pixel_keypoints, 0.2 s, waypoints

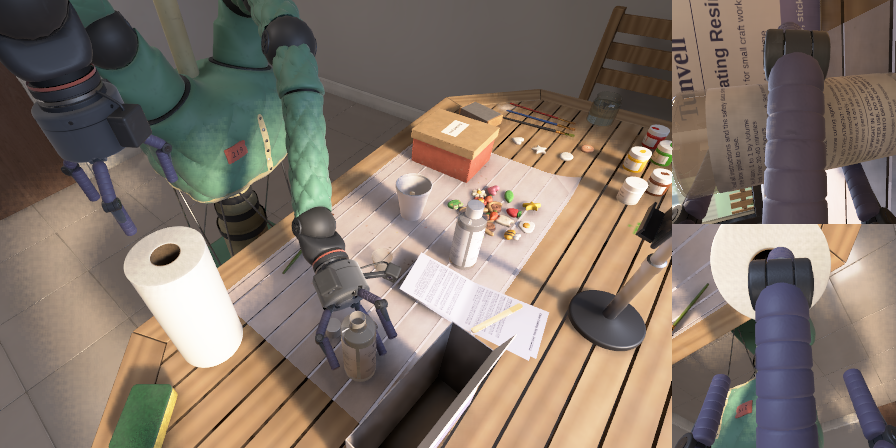R -261 -27 505, 7 71 70, -66 56 -50, 102. L 53 197 591, 38 80 -47, -50 61 62, 101. Camera 624, -6 -71 -70

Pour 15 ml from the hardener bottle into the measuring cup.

R252343501342431503251509498 L504589500519707481549674521
